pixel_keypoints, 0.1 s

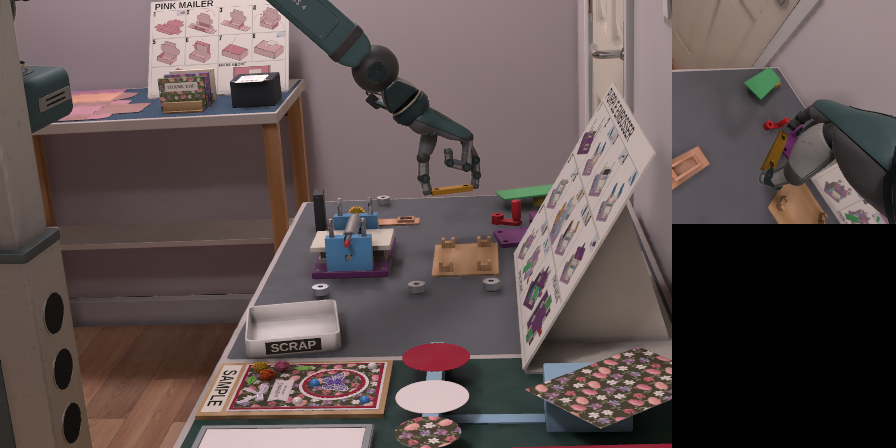R 192 -67 1868, 10 97 23, 98 -13 13, 45, tips 15 6 124, 15 87 126, 6 44 63. Base. Camera 591, -8 -95 -30

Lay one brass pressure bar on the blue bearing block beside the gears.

R604304491595414492623409491t500509500i500493500m500500500 B500500500
